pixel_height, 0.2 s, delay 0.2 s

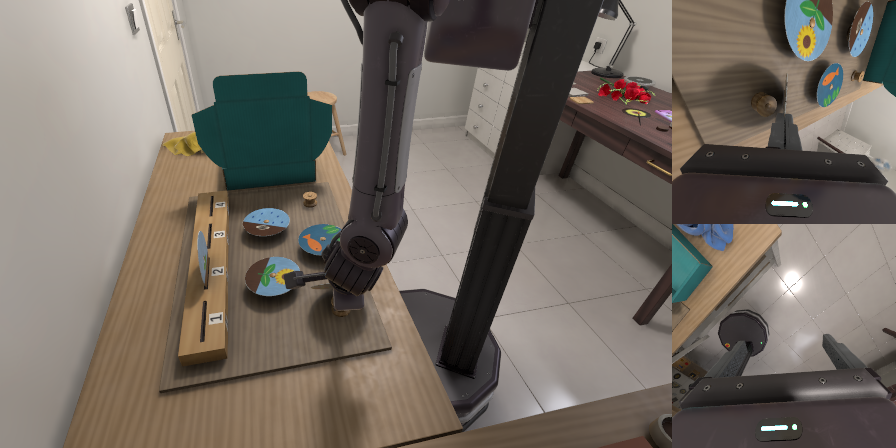R 163 237 1448, 0 100 0, 39 0 92, 110. L 14 537 522, -6 79 61, -7 -61 79, 0. Base. Camera 637, 0 60 80, 100 0 0

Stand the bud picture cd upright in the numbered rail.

R383019400500500500500 L333267129498503502499 B500500500
